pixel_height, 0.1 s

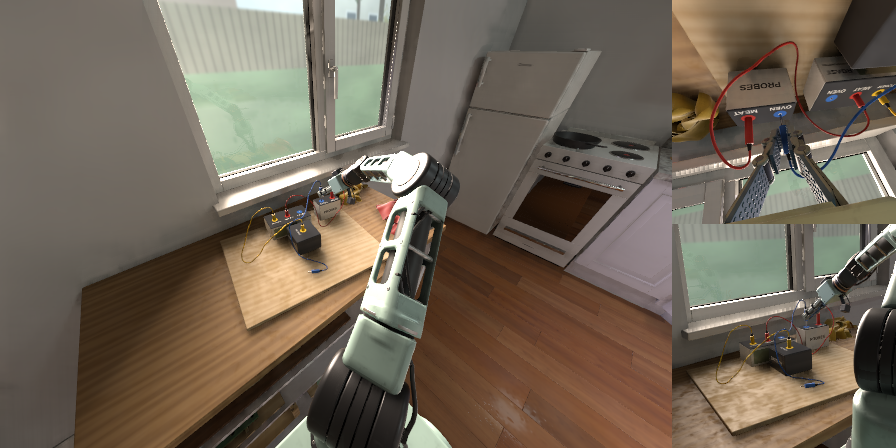R -54 492 853, -54 63 55, -70 2 -71, 12. Base. Camera 640, 0 62 79, 100 0 0

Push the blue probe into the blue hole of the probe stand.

R323196123498500499488 B500500500
